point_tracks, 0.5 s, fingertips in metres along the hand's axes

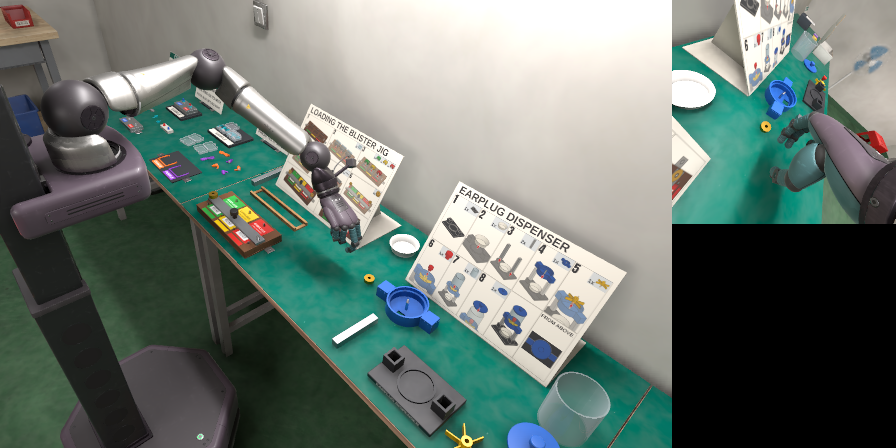R 21 46 1207, -6 79 61, 65 50 -58, 38, tips 15 20 124, 24 73 126, 6 73 126, -9 40 66, -21 39 59. Base. Camera 1683, 5 -78 -62
0: (346.3, 203.5, 1.133)
1: (335.8, 234.8, 1.223)
2: (350.1, 246.1, 1.190)
3 thumb: (0.015, 0.020, 0.124)
4 index: (0.024, 0.073, 0.126)
5 middle: (0.006, 0.073, 0.126)
6 ring: (-0.009, 0.040, 0.066)
7 little: (-0.021, 0.039, 0.059)
base: (0.000, 0.000, 0.000)

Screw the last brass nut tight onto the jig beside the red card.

0: (374.2, 230.1, 1.125)
1: (360.6, 260.7, 1.211)
2: (379.1, 270.1, 1.187)
3 thumb: (0.014, 0.021, 0.124)
6 ring: (-0.009, 0.040, 0.065)
7 little: (-0.021, 0.040, 0.058)
